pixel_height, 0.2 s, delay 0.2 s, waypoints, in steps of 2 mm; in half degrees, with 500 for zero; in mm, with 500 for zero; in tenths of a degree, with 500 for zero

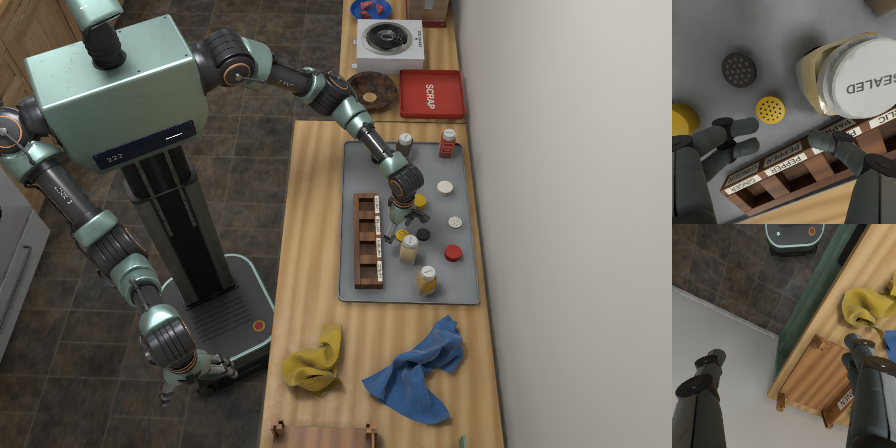R -302 1169 372, 0 100 0, 89 0 47, 126, tips 0 -75 146, 12 74 147, -12 74 147. L 167 1394 899, -1 100 0, -57 0 -82, 48, tips 0 33 130, 12 -32 131, -12 -32 131. Base. Camera 2309, -1 83 55, 100 1 0

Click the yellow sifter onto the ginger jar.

R198384570500500500500 L402228453500499500501t500500500i500500500m500500500 B500500500
